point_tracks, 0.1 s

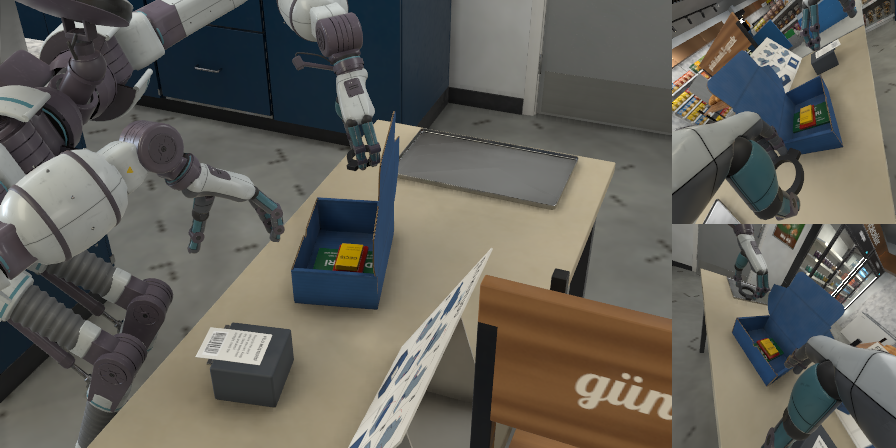R -184 22 1563, 4 82 57, 95 -21 23, 119, tips 21 -14 152, 30 130 153, 6 130 155. L 52 -156 1869, 15 81 57, -27 -52 81, 65, tips 20 -15 153, 30 -99 155, 6 -100 154. Base. Camera 1084, -4 -82 -57
0: (225.2, 178.6, 1.494)
1: (194.7, 243.5, 1.547)
2: (270.3, 227.2, 1.579)
3: (0.021, -0.014, 0.152)
4: (0.030, 0.130, 0.153)
5: (0.006, 0.130, 0.155)
10: (351.0, 101.1, 1.801)
11: (353.4, 141.8, 1.904)
12: (364.9, 159.6, 1.835)
13: (0.020, -0.015, 0.153)
14: (0.030, -0.099, 0.155)
15: (0.006, -0.100, 0.154)
base: (0.000, 0.000, 0.000)

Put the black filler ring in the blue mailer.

0: (225.4, 178.9, 1.494)
1: (194.9, 243.8, 1.546)
2: (270.5, 227.5, 1.578)
4: (0.030, 0.130, 0.154)
5: (0.005, 0.130, 0.155)
10: (346.5, 114.9, 1.756)
11: (351.6, 157.5, 1.852)
12: (357.3, 173.6, 1.794)
13: (0.020, -0.027, 0.152)
14: (0.029, -0.092, 0.154)
15: (0.005, -0.094, 0.154)
